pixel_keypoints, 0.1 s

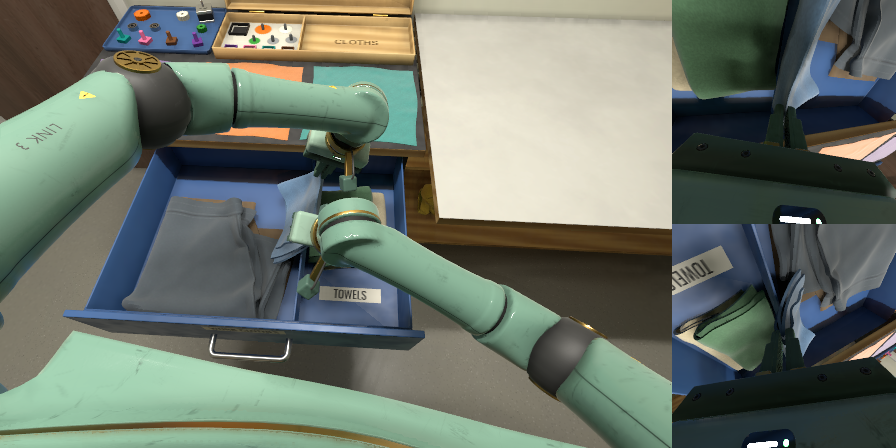R -43 20 591, -30 4 95, -93 -23 -28, 7. L -31 -110 672, -34 28 90, -93 -25 -28, 4. Base. Head 11 60. Camera 1305, 0 -50 -87

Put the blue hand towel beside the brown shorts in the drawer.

R510521522496523517486520521 L519386517494426517502430514 B500500500 E499500
